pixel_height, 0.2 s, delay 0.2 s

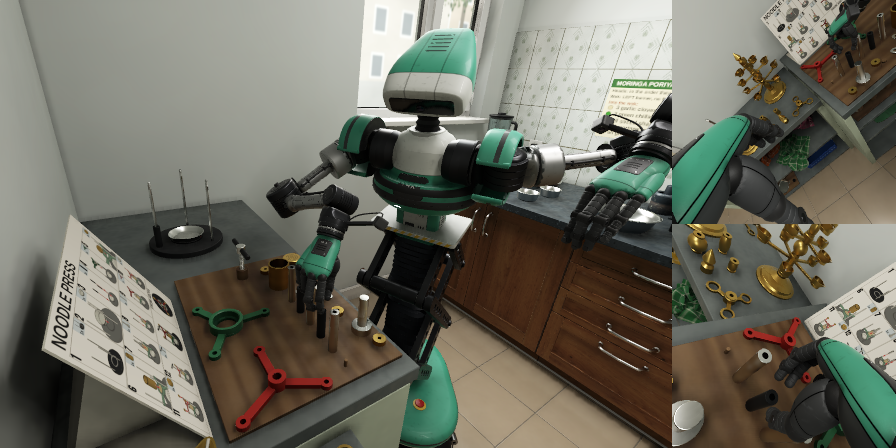R -7 437 599, 0 100 0, -41 0 -91, 32, tips 15 24 124, 24 70 125, 6 70 125, -10 41 66, -21 39 60. L 447 217 519, 0 100 -1, 90 1 43, 96, tips 15 12 123, 21 -106 124, 4 -106 125, -13 -107 122, -28 -104 102. Base. Camera 539, 2 39 92, 100 -5 0

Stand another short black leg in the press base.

R321307085500500500493t500505500i500495500m500495500r500500500l500500500 L591232321 B500500500
